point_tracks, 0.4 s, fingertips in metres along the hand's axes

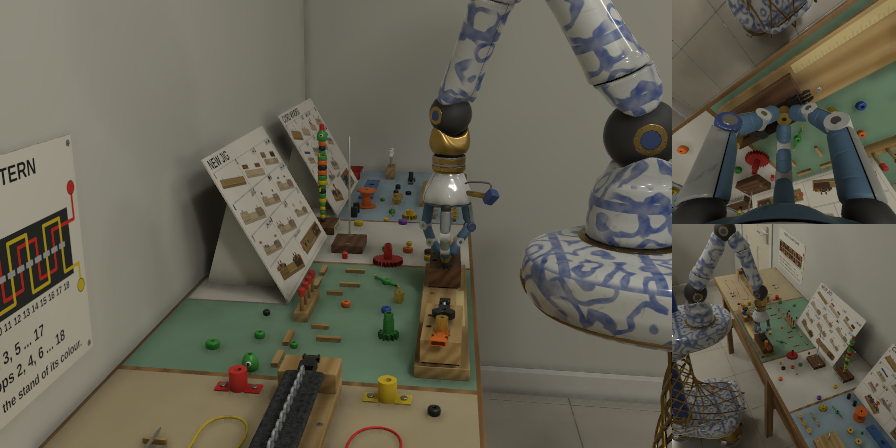R 204 48 1348, 1 96 27, -95 9 -30, 12, tips 0 -14 145, 13 7 145, -12 6 145. Base. Camera 503, -1 -96 -27
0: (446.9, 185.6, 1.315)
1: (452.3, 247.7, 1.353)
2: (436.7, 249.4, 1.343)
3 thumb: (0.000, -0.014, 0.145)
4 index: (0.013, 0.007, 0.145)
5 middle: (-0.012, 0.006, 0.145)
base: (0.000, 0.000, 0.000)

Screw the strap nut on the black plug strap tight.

0: (447.0, 185.2, 1.315)
1: (449.5, 249.2, 1.342)
2: (439.8, 247.3, 1.353)
3 thumb: (0.000, -0.005, 0.140)
4 index: (-0.001, 0.000, 0.138)
5 middle: (0.001, -0.002, 0.137)
